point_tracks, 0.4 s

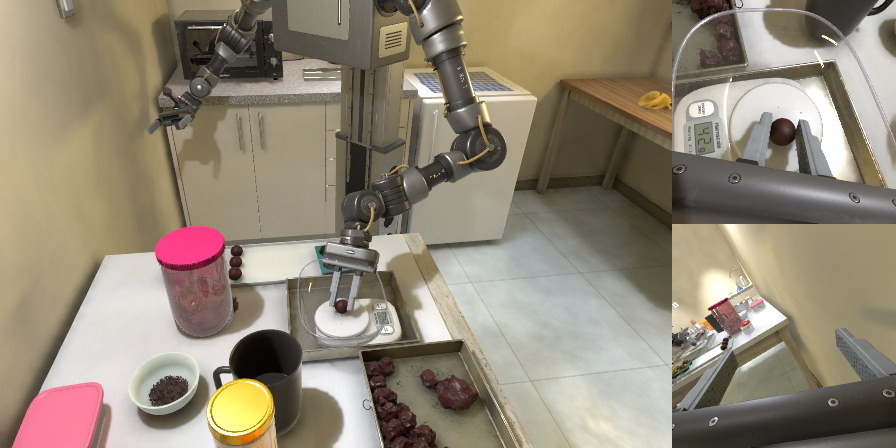R -582 -330 1524, -12 60 -79, -97 11 23, 110. L 13 166 932, -21 97 -14, -95 -17 24, 28. Base. Camera 711, 1 -84 -54
0: (179.1, 112.6, 1.619)
1: (181.9, 123.5, 1.509)
2: (148.5, 129.5, 1.539)
10: (352.6, 246.2, 0.949)
11: (330.1, 299.6, 0.938)
12: (351.9, 304.5, 0.926)
base: (0.000, 0.000, 0.000)

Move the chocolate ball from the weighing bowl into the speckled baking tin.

10: (352.7, 246.3, 0.949)
11: (330.3, 299.7, 0.938)
12: (351.8, 304.5, 0.926)
